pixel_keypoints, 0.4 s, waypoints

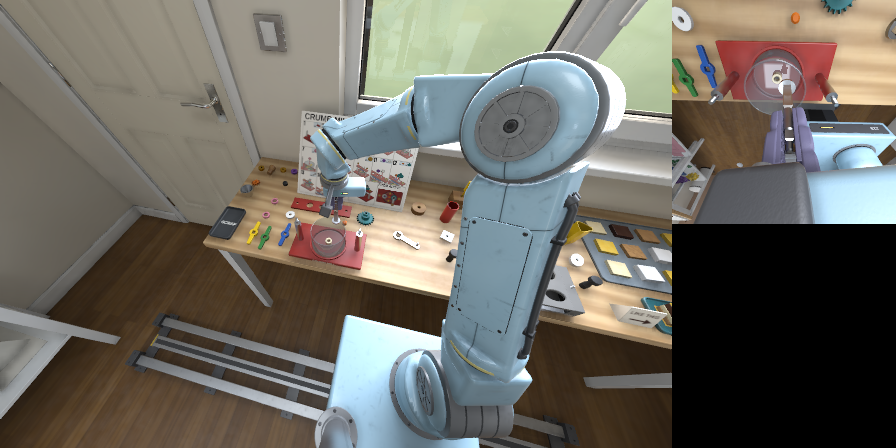R -4 -52 622, 0 58 81, 100 -1 1, 9. Base. Camera 660, 0 -60 -80

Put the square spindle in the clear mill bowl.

R487448558485491549493490549
